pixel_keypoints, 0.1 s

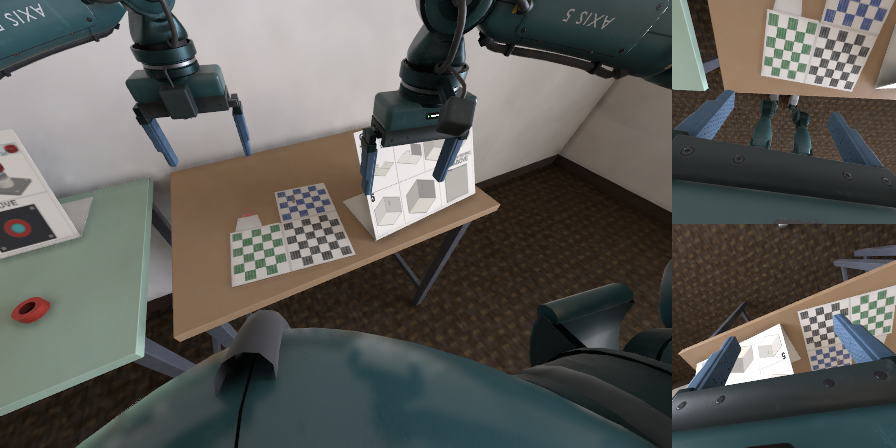R 104 -69 370, 0 67 75, -97 19 -17, 110. L -213 -121 411, 0 67 75, 97 -19 17, 110. Base. Camera 561, 0 -67 -75

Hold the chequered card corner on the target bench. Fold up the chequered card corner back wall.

R589306501 L339272501 B511483522
